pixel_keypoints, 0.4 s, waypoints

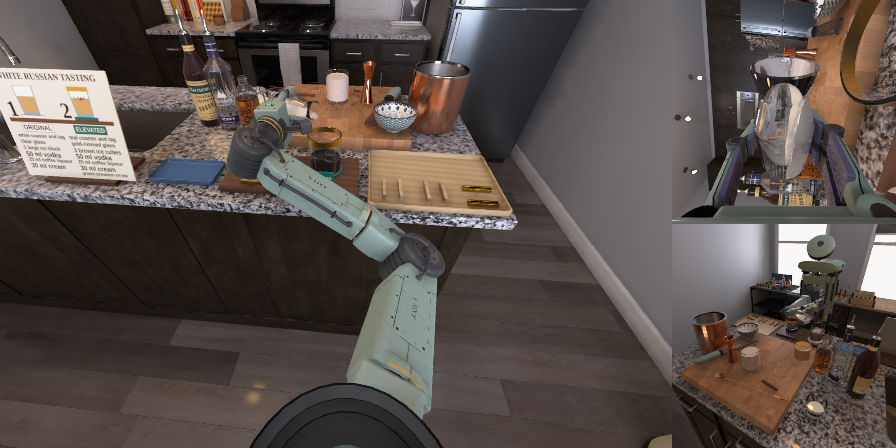R -108 -291 661, 20 -67 71, 7 74 67, 54. Base. Head 5 45. Camera 428, 0 -71 -71

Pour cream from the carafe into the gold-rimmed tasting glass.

R438351497453299500457340492 B500500500
